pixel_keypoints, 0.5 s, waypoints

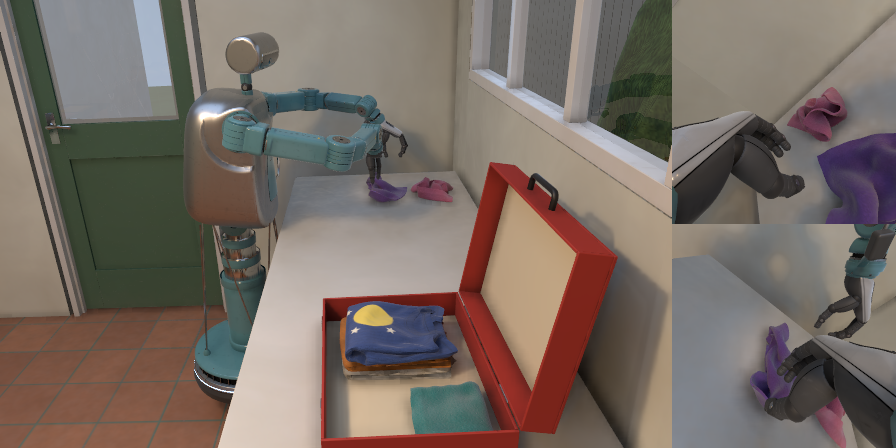R 143 -176 2099, 4 92 38, 26 -38 89, 37, tips 15 21 124, 21 73 126, 4 73 126. L 233 -284 2245, 5 92 38, -100 4 2, 41, tips 15 -19 125, 21 -75 125, 4 -75 126. Base. Camera 749, -5 -92 -38

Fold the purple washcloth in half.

R535392505535441508537435503t501505499i500497499m500498499 L556350500546395500564394500t500499500i500500500m500500500 B500500500
